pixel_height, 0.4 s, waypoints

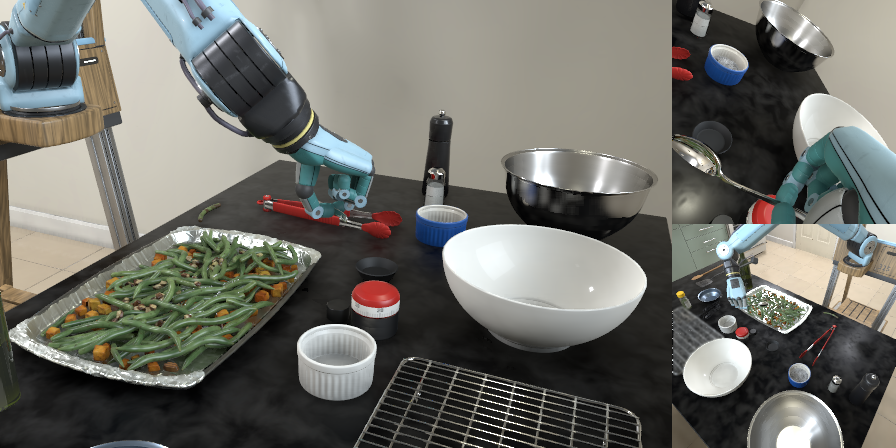R 7 296 739, 4 99 11, 87 -9 48, 0, tips 18 39 106, 19 50 107, 7 45 63, -10 43 56, -22 42 51. Camera 448, 1 38 92, 100 -3 0

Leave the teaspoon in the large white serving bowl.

R410221152485568497500t502515492i504485488m500500500r500499500l500500500
